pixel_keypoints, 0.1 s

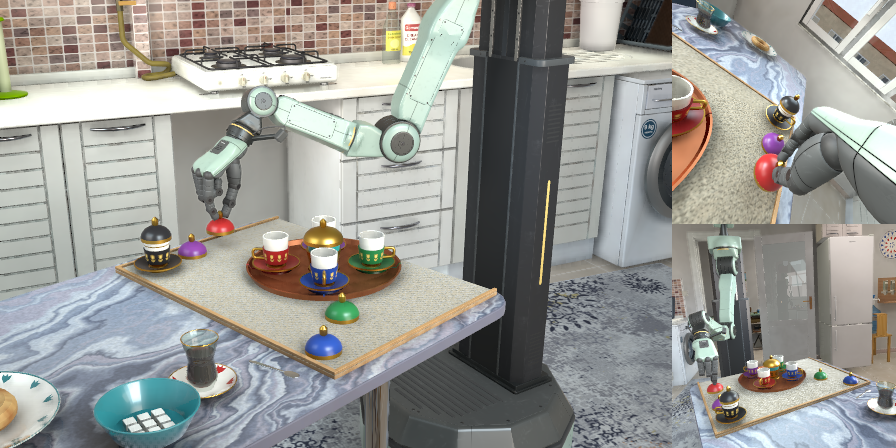R -259 -27 1846, -3 95 30, -75 18 -64, 0, tips 19 41 148, 22 69 150, 8 53 77, -13 50 69. Base. Camera 671, 0 -94 -33

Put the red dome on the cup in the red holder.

R385393491t501509497i501492497m500501499r500501499 B500500500
